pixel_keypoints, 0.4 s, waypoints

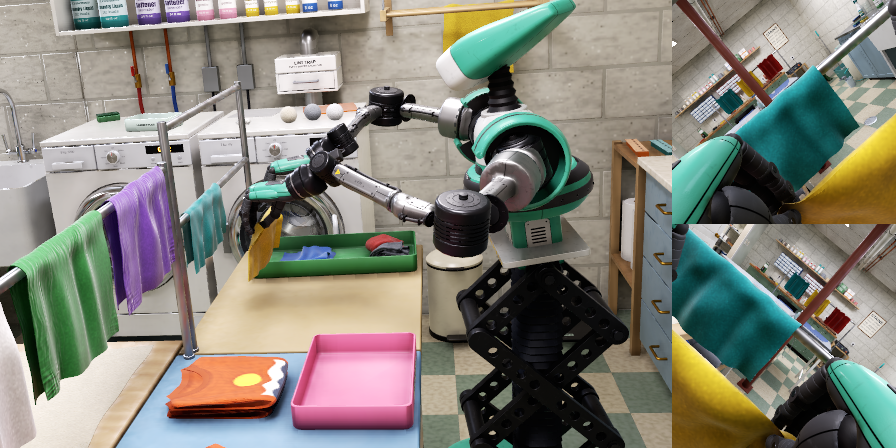R -148 -47 1831, -35 91 22, -93 -31 -21, 0, tips 16 38 124, 20 53 126, 4 49 126, -13 49 121, -28 49 109. L -170 6 1650, -35 85 40, 89 44 -16, 0, tips 16 -40 124, 21 -52 126, 4 -49 125, -12 -47 121, -28 -49 109. Base. Camera 675, -8 -95 -29

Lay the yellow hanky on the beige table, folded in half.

R447438500435511500424506499t501514495i500491497m501495498r501500500l500500500 L429473499416550499406542499t501488496i500509497m501503499r500500500l500500500 B500500500
